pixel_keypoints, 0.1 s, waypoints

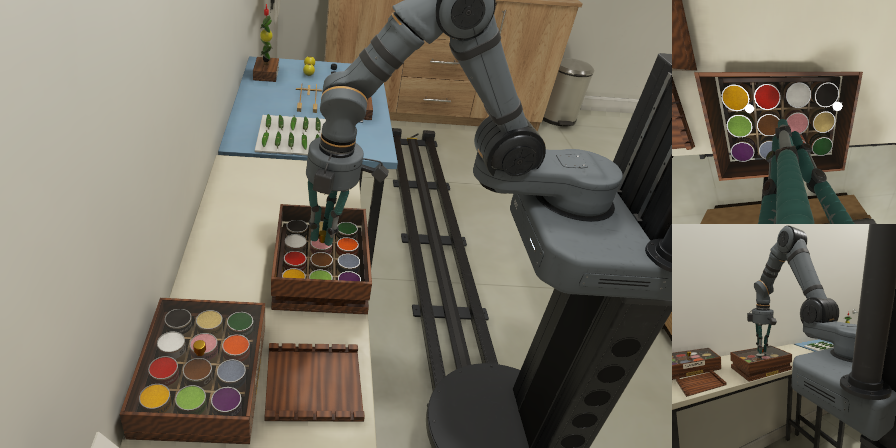R -25 21 1145, -13 79 60, -67 -52 53, 19. Base. Camera 802, 7 -80 -60

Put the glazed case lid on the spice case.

R494442504490520507483511499 B500499500
